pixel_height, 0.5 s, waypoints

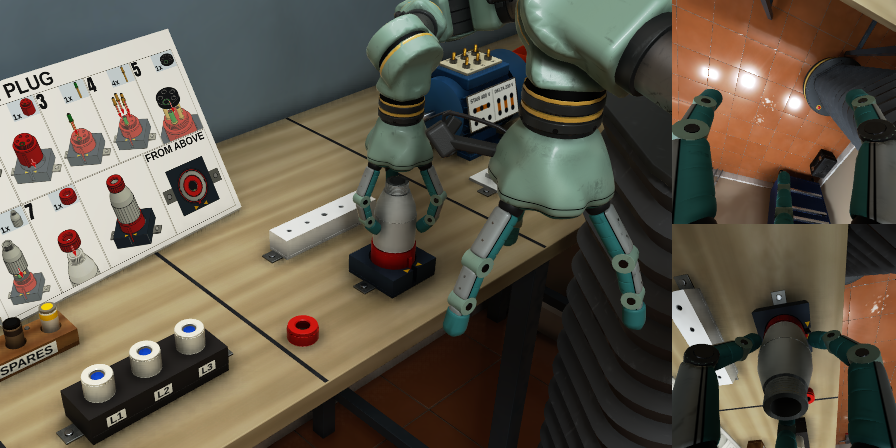R 92 632 1042, 0 100 0, 5 0 -100, 60, tips 0 -37 146, 35 19 146, -29 23 146. L 169 424 589, 0 100 0, -7 0 100, 142, tips 0 82 147, 71 -41 147, -71 -41 147. Camera 729, 1 53 85, 100 -2 0

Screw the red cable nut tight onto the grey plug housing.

R395191134500500500507t500496500i501501500m493499500 L531285305
